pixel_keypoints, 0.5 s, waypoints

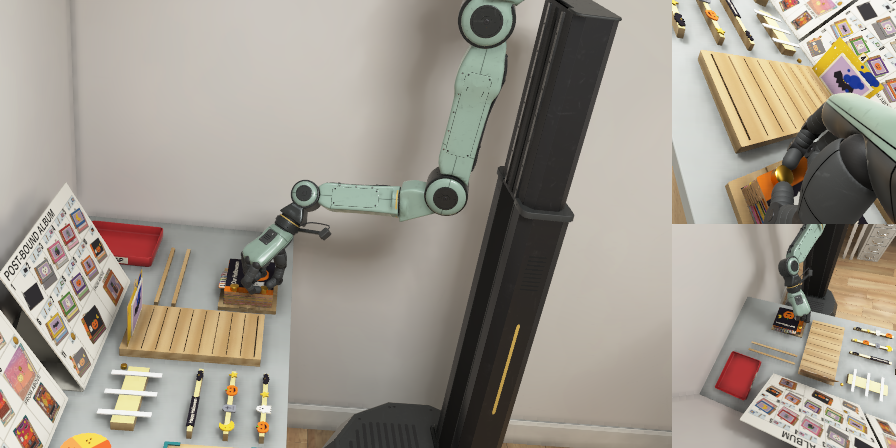R -184 166 1868, -14 89 44, -76 19 -62, 7, tips 22 37 128, 24 73 130, 8 54 75, -14 51 68. Base. Camera 1071, 12 -88 -46

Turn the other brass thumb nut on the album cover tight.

R431536500430598498422598504t501506498i501496498m500500500r500500500 B500500500
